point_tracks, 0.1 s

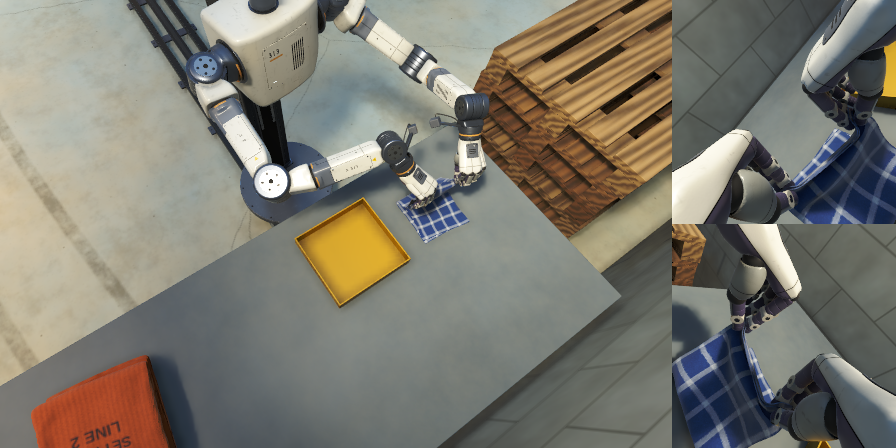R 252 -82 1219, 5 44 90, 87 42 -26, 0, tips 16 42 125, 22 54 127, 3 50 127, -13 47 122, -27 49 109. L 366 -133 1230, -1 48 88, -13 -87 48, 0, tips 14 -36 125, 17 -49 125, 4 -50 126, -13 -47 122, -27 -49 110. Base. Camera 2006, 2 -40 -91
0: (425.3, 173.4, 1.111)
1: (416.3, 194.2, 1.221)
2: (422.4, 196.9, 1.216)
3: (0.016, 0.042, 0.125)
4: (0.022, 0.054, 0.127)
5: (0.003, 0.050, 0.127)
6: (-0.013, 0.047, 0.122)
7: (-0.027, 0.049, 0.109)
10: (468.1, 153.9, 1.125)
11: (455.5, 176.3, 1.235)
12: (457.3, 181.7, 1.225)
13: (0.014, -0.036, 0.125)
14: (0.017, -0.049, 0.125)
15: (0.004, -0.050, 0.126)
16: (-0.013, -0.047, 0.122)
17: (-0.027, -0.049, 0.110)
base: (0.000, 0.000, 0.000)

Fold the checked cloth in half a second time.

0: (428.3, 179.9, 1.116)
1: (418.6, 199.8, 1.227)
2: (424.7, 202.6, 1.222)
3: (0.017, 0.064, 0.116)
4: (0.020, 0.040, 0.120)
5: (0.004, 0.041, 0.122)
7: (-0.028, 0.049, 0.109)
10: (471.0, 161.4, 1.129)
11: (458.2, 182.4, 1.240)
12: (459.9, 187.9, 1.230)
13: (0.018, -0.061, 0.115)
14: (0.019, -0.036, 0.120)
15: (0.005, -0.042, 0.122)
